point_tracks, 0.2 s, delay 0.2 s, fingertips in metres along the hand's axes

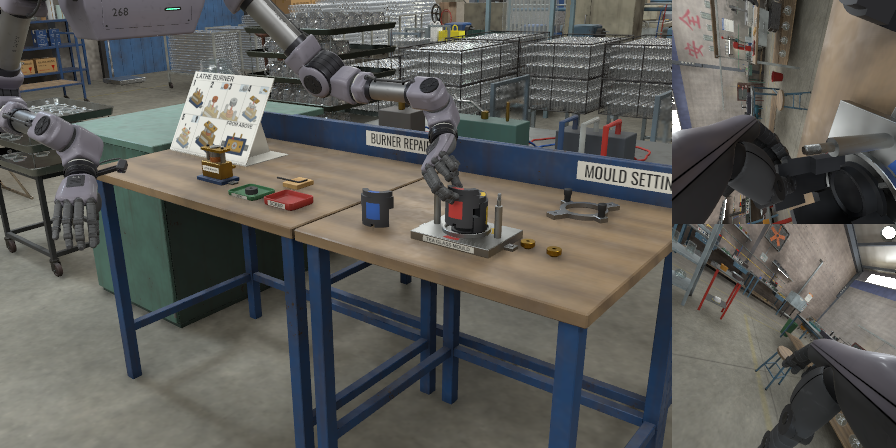R -481 33 1336, 9 99 4, 21 2 -98, 96, tips 15 -12 123, 26 105 124, 5 106 125, -16 106 122, -40 102 103. L 259 -62 1467, 50 82 -27, 74 -25 62, 11, tips 15 -35 123, 22 -61 125, 5 -61 125, -12 -43 56, -28 -40 51. Base. Camera 552, -4 -94 -33
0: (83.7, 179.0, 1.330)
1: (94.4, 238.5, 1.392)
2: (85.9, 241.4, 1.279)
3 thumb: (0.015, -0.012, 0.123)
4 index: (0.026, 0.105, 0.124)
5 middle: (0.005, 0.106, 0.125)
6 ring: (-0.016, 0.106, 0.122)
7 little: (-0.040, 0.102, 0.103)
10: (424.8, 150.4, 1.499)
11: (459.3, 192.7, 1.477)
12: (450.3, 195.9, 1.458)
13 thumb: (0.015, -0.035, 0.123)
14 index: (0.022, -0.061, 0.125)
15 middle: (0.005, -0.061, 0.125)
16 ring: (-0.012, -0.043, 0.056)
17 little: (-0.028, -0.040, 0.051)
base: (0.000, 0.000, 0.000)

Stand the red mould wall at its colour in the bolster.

10: (425.3, 153.7, 1.502)
11: (458.2, 196.6, 1.477)
12: (452.4, 198.7, 1.464)
13 thumb: (0.018, -0.065, 0.109)
14 index: (0.020, -0.042, 0.117)
15 middle: (0.005, -0.045, 0.117)
17 little: (-0.027, -0.040, 0.051)
